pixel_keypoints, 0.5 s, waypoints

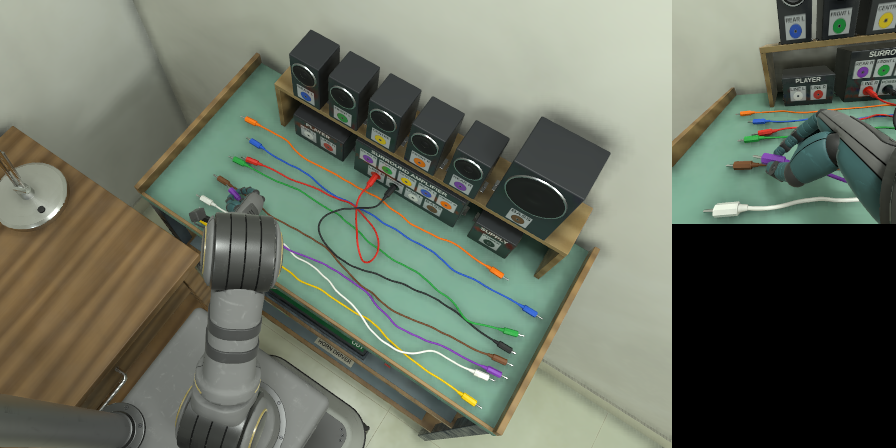R -201 -59 1120, -48 -31 82, 79 -56 25, 3, tips 13 27 104, 14 48 105, 6 37 56. Base. Camera 1062, 0 -38 -92

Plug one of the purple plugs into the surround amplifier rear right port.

R435498451426459465434456461t502513496i502487495m500501498
